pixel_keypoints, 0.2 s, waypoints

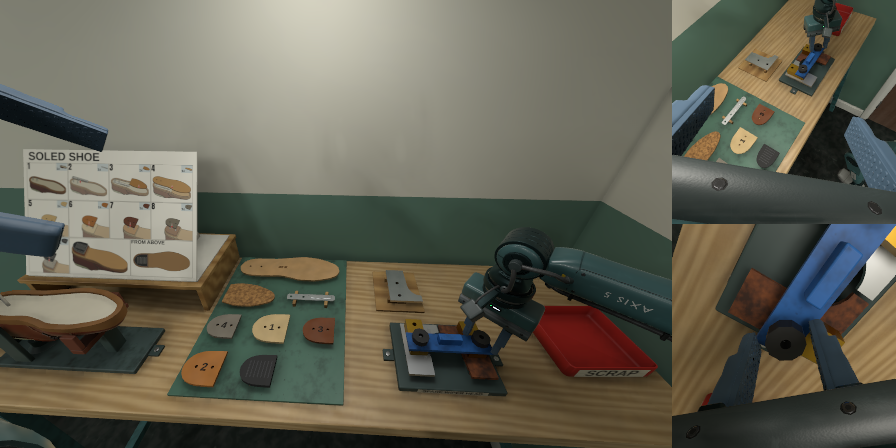R 279 216 493, 2 84 55, -68 -39 62, 42. L -188 -34 179, 72 25 65, 35 68 -64, 110. Base. Camera 533, 0 -84 -54

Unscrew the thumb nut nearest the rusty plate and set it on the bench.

R664604502656690489633648513 L052255503
